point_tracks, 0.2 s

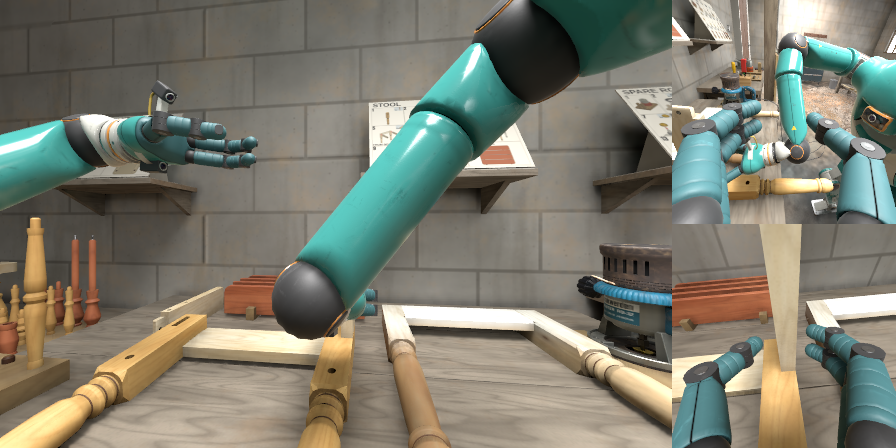R 15 142 456, 17 30 94, 98 1 -18, 46, tips 0 -32 146, 12 31 147, -12 31 147. L -132 -103 312, 97 8 -22, -22 -4 -97, 48, tips 0 33 146, 12 -32 147, -12 -32 146. Base. Head 1 0. Camera 958, 0 -100 0
0: (331.4, 298.9, 0.343)
1: (326.0, 298.6, 0.462)
2: (361.2, 301.0, 0.450)
3: (0.000, -0.032, 0.146)
4: (0.012, 0.031, 0.147)
5: (-0.012, 0.031, 0.147)
10: (153.6, 140.9, 0.339)
11: (211.2, 130.6, 0.279)
12: (245.7, 150.1, 0.345)
13: (0.000, 0.033, 0.146)
14: (0.012, -0.032, 0.147)
15: (-0.012, -0.032, 0.146)
base: (0.000, 0.000, 0.000)
head: (0.014, -0.001)

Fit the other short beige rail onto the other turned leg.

0: (328.1, 298.2, 0.324)
1: (323.3, 298.1, 0.442)
2: (360.2, 300.6, 0.430)
4: (0.012, 0.032, 0.147)
10: (153.7, 140.9, 0.339)
11: (211.2, 130.6, 0.279)
12: (245.8, 150.2, 0.345)
13: (0.000, 0.033, 0.145)
14: (0.012, -0.032, 0.146)
